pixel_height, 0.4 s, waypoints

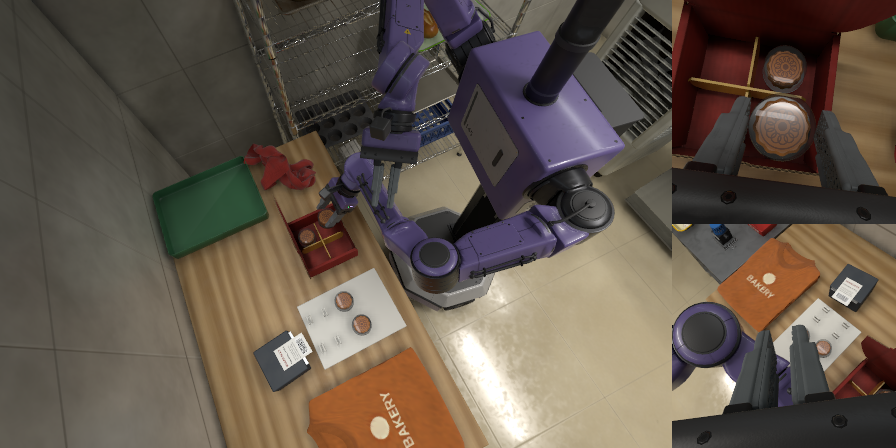R 44 569 284, -13 69 -71, -98 1 19, 16. L -99 958 431, -52 82 -24, -42 0 91, 55. Base. Camera 1083, -7 92 38, 100 7 0

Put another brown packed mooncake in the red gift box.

R382199513499500500500 L326217100500500501498 B500500501
